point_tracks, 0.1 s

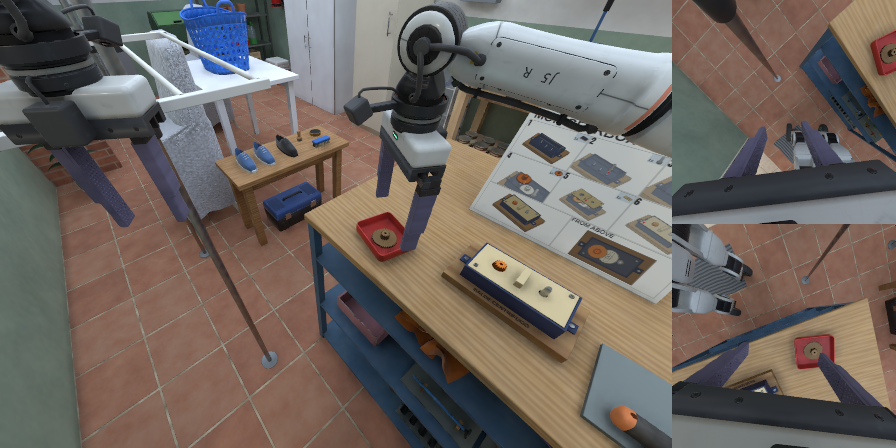R 105 -17 461, 0 71 71, -18 -69 70, 128. L -258 -16 360, 0 72 70, 99 -10 10, 64. Camera 1370, 0 -71 -70
0: (406.5, 153.5, 0.377)
1: (409.0, 244.5, 0.410)
2: (380.9, 188.8, 0.513)
10: (95.1, 128.7, 0.276)
11: (182.6, 209.1, 0.364)
12: (119.1, 214.8, 0.356)

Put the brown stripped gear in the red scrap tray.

0: (406.0, 153.7, 0.378)
1: (408.6, 244.5, 0.411)
2: (380.5, 189.1, 0.514)
10: (95.4, 128.7, 0.276)
11: (182.7, 209.0, 0.364)
12: (119.3, 214.7, 0.356)
